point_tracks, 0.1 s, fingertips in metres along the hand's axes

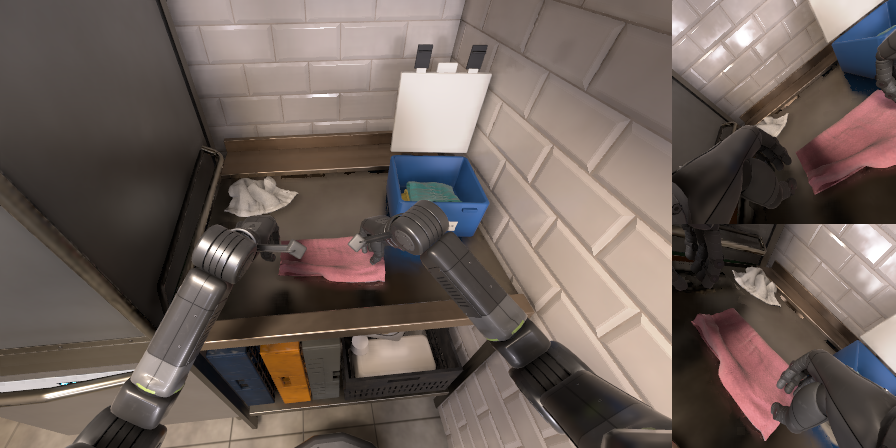R 80 70 684, -4 69 72, -33 -70 64, 20, tips 15 29 124, 21 64 125, 4 65 125, -13 65 122, -28 67 109. L -142 57 655, 4 52 85, 1 85 -52, 18, tips 15 -30 124, 21 -63 125, 4 -63 125, -13 -63 122, -28 -66 109. Base. Head -6 46. Camera 1476, 0 -70 -72
0: (376.7, 216.8, 0.597)
1: (372.6, 259.4, 0.671)
2: (365.8, 246.5, 0.696)
3 thumb: (0.015, 0.029, 0.124)
4 index: (0.021, 0.064, 0.125)
5 middle: (0.004, 0.065, 0.125)
6 ring: (-0.013, 0.065, 0.122)
7 little: (-0.028, 0.067, 0.109)
10: (257.5, 220.1, 0.552)
11: (270.8, 256.4, 0.644)
12: (272.6, 241.1, 0.665)
13 thumb: (0.015, -0.030, 0.124)
14 index: (0.021, -0.063, 0.125)
15 middle: (0.004, -0.063, 0.125)
16 ring: (-0.013, -0.063, 0.122)
17 little: (-0.028, -0.066, 0.109)
base: (0.000, 0.000, 0.000)
head: (-0.098, 0.798)

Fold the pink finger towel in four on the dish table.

0: (384.9, 223.3, 0.598)
1: (378.2, 264.7, 0.673)
2: (372.7, 251.2, 0.699)
5 middle: (0.004, 0.064, 0.125)
7 little: (-0.027, 0.066, 0.109)
10: (266.0, 224.6, 0.572)
11: (277.9, 260.8, 0.661)
12: (279.7, 246.0, 0.683)
13 thumb: (0.015, -0.030, 0.125)
16 ring: (-0.012, -0.063, 0.122)
head: (-0.097, 0.799)
